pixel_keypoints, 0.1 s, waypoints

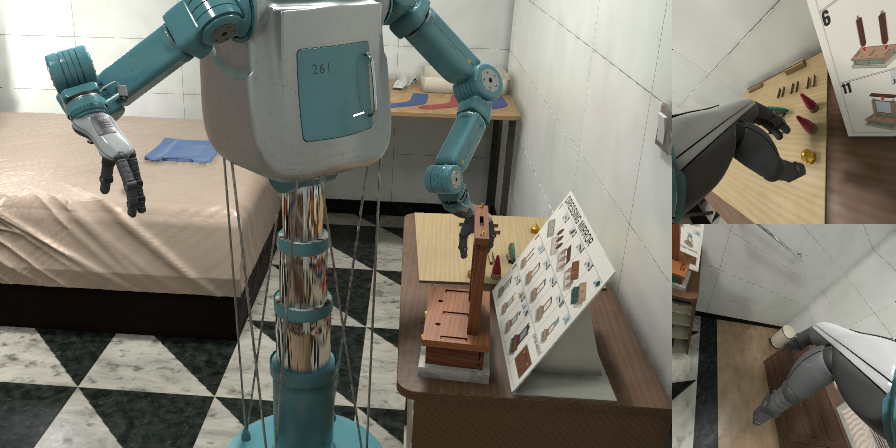R -355 -45 1263, -1 92 38, 65 30 -70, 96, tips 15 -12 123, 21 106 124, 4 106 125. L 336 63 1859, -1 93 37, -82 20 -53, 51, tips 16 -14 125, 24 -80 126, 6 -80 125. Base. Camera 832, 1 -93 -38

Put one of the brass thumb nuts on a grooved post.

R278353500270444500302473500t500500500i500500500 L639478505625552503647541506t500501500i500500500m500500500 B500500500
